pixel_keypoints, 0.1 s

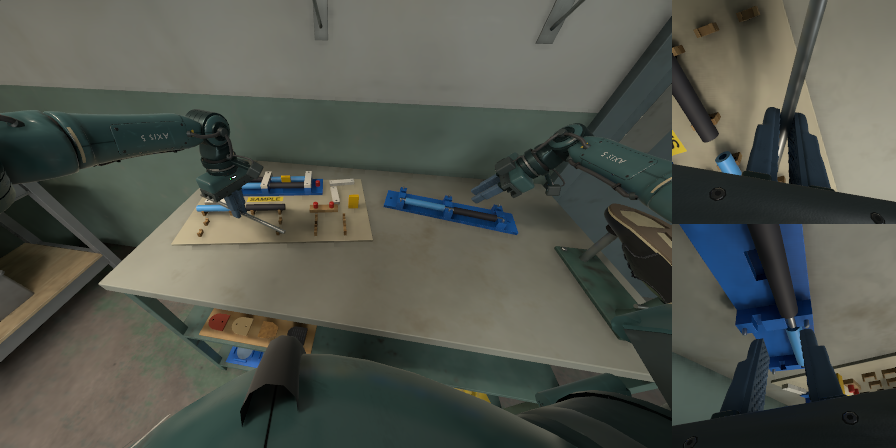R 402 -84 637, -49 43 76, -33 72 -61, 27. L -249 -33 576, -1 73 69, -50 59 -63, 9. Base. Head -12 44. Camera 1273, 0 -72 -69

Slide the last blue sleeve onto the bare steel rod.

R686416500 L394417490406482498412477485 B500500500
